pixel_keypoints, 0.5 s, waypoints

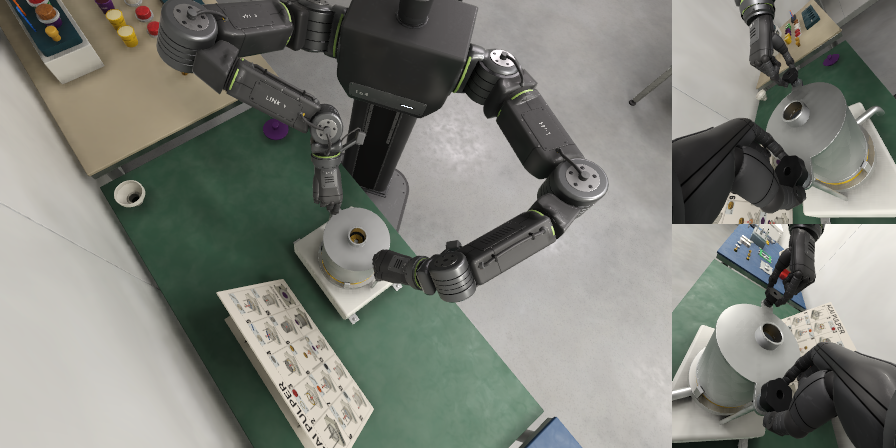R -10 -50 898, -7 36 93, 13 93 -34, 21, tips 11 16 105, 12 60 105, 6 38 53, -9 36 47, -18 36 43. L 111 101 847, -7 36 93, 89 45 -10, 20, tips 13 -17 105, 13 -61 106, 6 -38 53, -9 -36 47, -18 -35 43. Base. Camera 1844, 7 -36 -93

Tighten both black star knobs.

R501432499489456497503477502t500494500i500506500m500500501r501499501l501499501 L562544498560564504540569493t500506500i500493500m500500501r500501501l500500501
